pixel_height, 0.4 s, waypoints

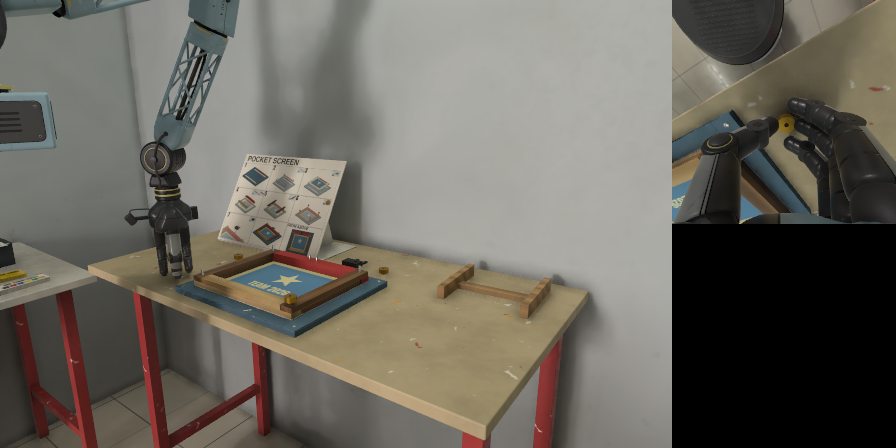R -410 398 1156, 0 100 1, -35 -1 94, 19, tips 0 -19 175, 30 12 176, 0 24 179, -30 11 176. Camera 433, -1 25 97, 100 2 0

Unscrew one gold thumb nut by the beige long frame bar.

R176268031501500500485t500505498i500500500m500491497r500501500
